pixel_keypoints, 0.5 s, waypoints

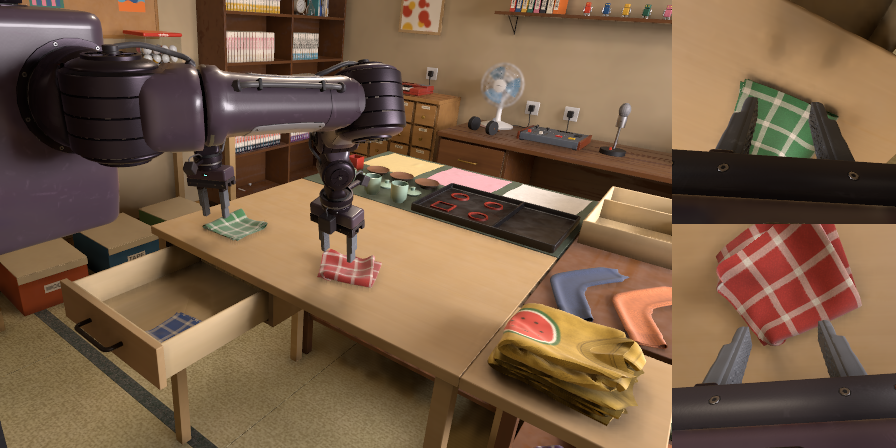R 5 59 1086, 3 81 59, 81 33 -49, 59. L -307 -31 1245, 3 91 41, -94 -11 31, 46. Base. Camera 1332, 6 -92 -39

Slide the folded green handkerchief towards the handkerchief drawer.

R508470515491530508524543521 L385410532382471538400478531 B500500500
